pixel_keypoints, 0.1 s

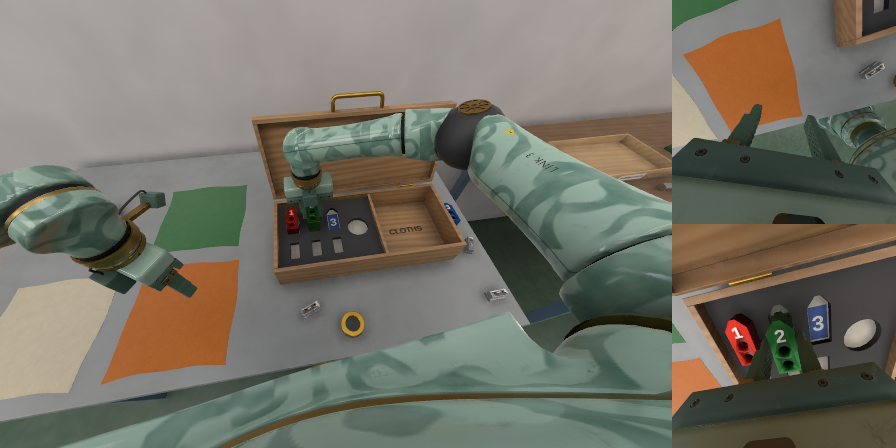R -65 -31 619, 1 58 81, 99 -14 9, 32. L -294 107 405, 0 58 81, 93 30 -21, 60. Base. Head -14 54. Camera 593, 0 -58 -81

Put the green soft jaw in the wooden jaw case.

R470435512471483513479482508 L286538499 B500500500
